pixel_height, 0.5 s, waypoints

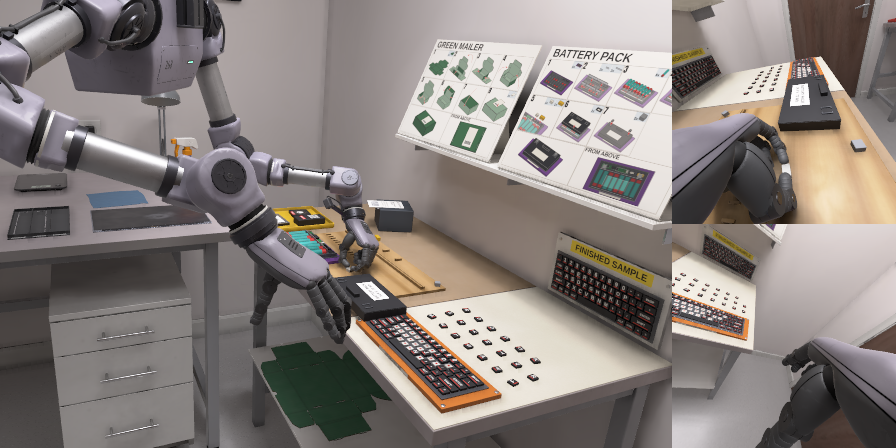R -29 378 696, 0 100 0, 100 0 -10, 96, tips 15 -12 123, 26 105 124, 5 106 125, -16 106 122, -40 102 103. L 72 583 1362, -28 93 -25, -74 -4 67, 4, tips 16 -31 108, 22 -57 109, 5 -43 74, -11 -40 66, -27 -38 59. Base. Camera 593, 2 32 95, 100 -6 0

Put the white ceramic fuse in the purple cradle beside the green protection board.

R298320216t500500500 L350267017501501499496t500497500i500503499m500500494r500500495l500499495 B500500500
